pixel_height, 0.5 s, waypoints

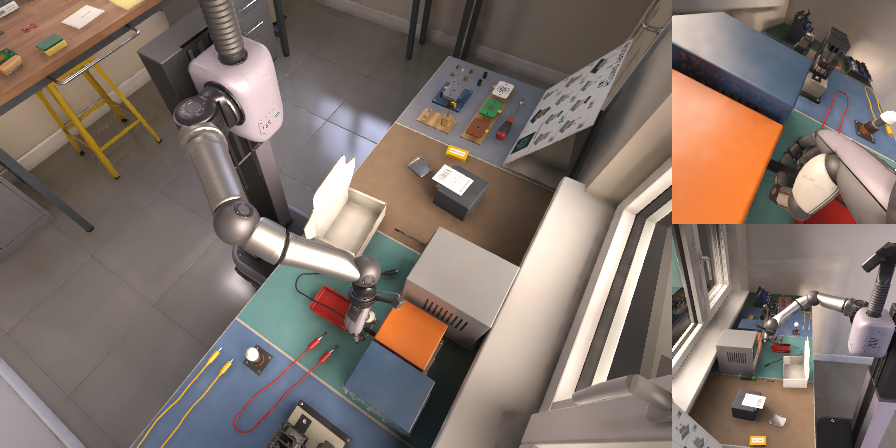R 44 959 252, 41 91 -6, -68 26 -69, 0, tips 11 30 90, 16 48 91, 6 38 53, -8 37 46. Base. Camera 1003, -4 86 51, 100 4 0

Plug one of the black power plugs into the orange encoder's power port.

R372332046537510480499t509519489i504482486m500500500r500500500 B500500500
